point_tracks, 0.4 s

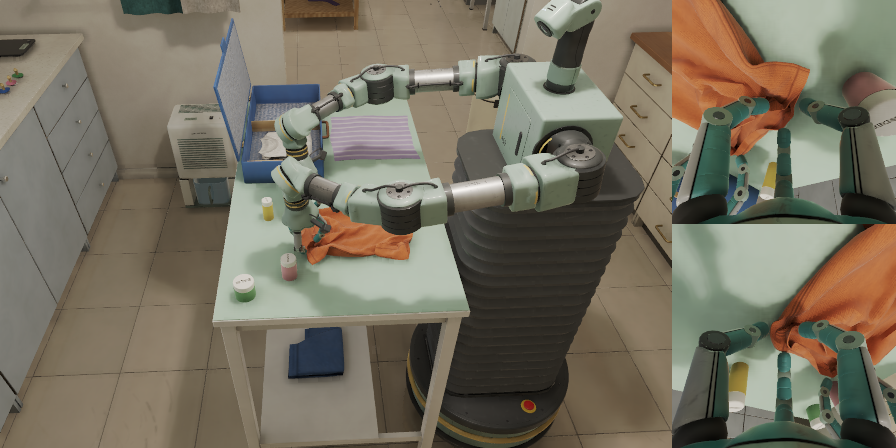R -86 -59 1534, 11 83 55, 28 50 -82, 40, tips 0 -28 147, 24 14 146, -24 14 146. L -79 45 1417, 10 65 76, -20 76 -62, 40, tips 0 28 147, 24 -14 146, -24 -14 146. Base. Camera 1855, -1 -75 -66
0: (298.5, 164.9, 1.468)
1: (302.3, 197.4, 1.558)
2: (307.3, 207.3, 1.510)
3: (0.000, -0.028, 0.147)
4: (0.024, 0.014, 0.146)
5: (-0.024, 0.014, 0.146)
10: (298.1, 209.8, 1.326)
11: (302.2, 249.1, 1.398)
12: (307.6, 231.3, 1.435)
13: (0.000, 0.028, 0.147)
14: (0.024, -0.014, 0.146)
15: (-0.024, -0.014, 0.146)
base: (0.000, 0.000, 0.000)

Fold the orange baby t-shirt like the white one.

0: (298.0, 152.3, 1.441)
1: (301.7, 186.1, 1.531)
2: (307.2, 195.7, 1.482)
4: (0.025, 0.014, 0.147)
5: (-0.025, 0.014, 0.147)
10: (297.3, 196.8, 1.298)
11: (301.4, 237.7, 1.370)
12: (307.4, 219.8, 1.408)
13: (0.000, 0.029, 0.146)
14: (0.025, -0.014, 0.147)
15: (-0.025, -0.014, 0.146)
